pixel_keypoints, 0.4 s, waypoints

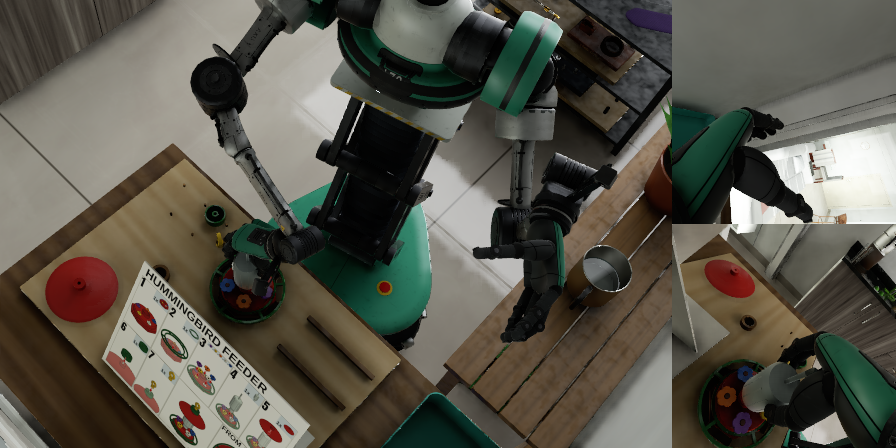R -176 78 1574, -12 44 89, -83 -54 16, 49, tips 15 14 125, 24 78 125, 6 78 125, -10 43 56, -22 41 51. L 217 92 1048, -86 34 -38, -39 -92 6, 96, tips 15 12 123, 21 -106 124, 4 -106 125, -13 -107 122, -28 -104 102. Base. Camera 1628, 10 -44 -89

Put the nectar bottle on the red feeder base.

R411518500427571501396544500t500498500i500502500m500502500r500500500l500500500 L728553500
